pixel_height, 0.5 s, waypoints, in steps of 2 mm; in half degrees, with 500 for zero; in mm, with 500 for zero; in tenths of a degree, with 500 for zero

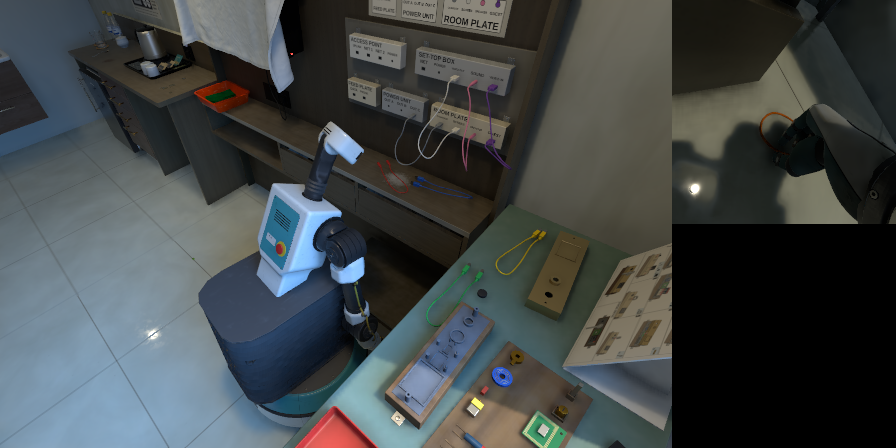R 167 1628 693, -5 100 -4, 97 4 -23, 4, tips 15 33 125, 16 60 125, 6 44 74, -10 40 66, -22 39 60. Base. Camera 1643, -5 68 73, 100 7 0

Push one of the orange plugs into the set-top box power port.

R399383007500500501496t500508500i501494501m500500500r500500500l500500500 B500500500
